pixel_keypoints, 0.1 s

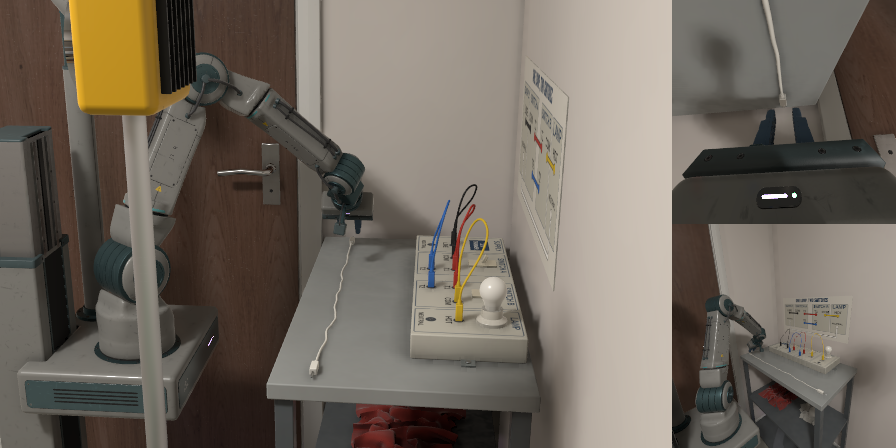R 33 8 1956, 7 50 86, -99 -3 10, 24. Base. Camera 1482, 0 -96 -29

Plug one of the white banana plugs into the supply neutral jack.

R510465503523506503504505503 B500500500
